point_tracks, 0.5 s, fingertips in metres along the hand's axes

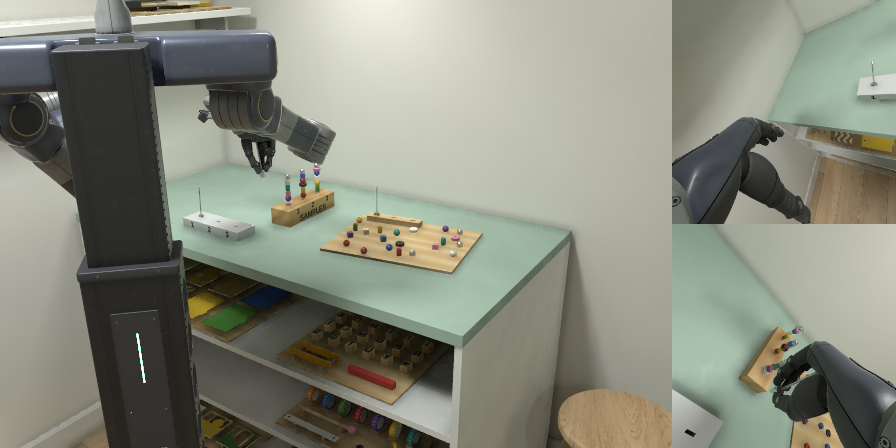R -209 -156 1816, 17 95 27, 55 -32 77, 6, tips 14 35 124, 23 56 125, 6 57 125, -10 42 58, -22 41 52. L -631 -125 1661, 2 93 36, 17 35 -92, 96, tips 15 12 123, 21 -106 124, 4 -106 125, -13 -107 122, -28 -104 102. Base. Camera 683, -2 -93 -36
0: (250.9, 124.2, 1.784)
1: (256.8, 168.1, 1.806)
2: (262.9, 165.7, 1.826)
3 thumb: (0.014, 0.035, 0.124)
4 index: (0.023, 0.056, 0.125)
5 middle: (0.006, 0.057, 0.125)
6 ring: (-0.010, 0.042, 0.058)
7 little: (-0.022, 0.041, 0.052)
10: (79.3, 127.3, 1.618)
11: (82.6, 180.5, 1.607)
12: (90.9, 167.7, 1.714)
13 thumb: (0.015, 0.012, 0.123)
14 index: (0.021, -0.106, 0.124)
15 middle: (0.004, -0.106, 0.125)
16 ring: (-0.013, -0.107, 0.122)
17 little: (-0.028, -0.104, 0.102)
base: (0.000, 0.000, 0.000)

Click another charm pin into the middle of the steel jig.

0: (225.8, 139.8, 1.800)
1: (233.5, 182.7, 1.822)
2: (238.4, 180.8, 1.838)
3 thumb: (0.014, 0.042, 0.122)
4 index: (0.023, 0.053, 0.124)
5 middle: (0.006, 0.053, 0.123)
10: (79.2, 127.3, 1.618)
11: (82.5, 180.5, 1.607)
12: (90.9, 167.7, 1.714)
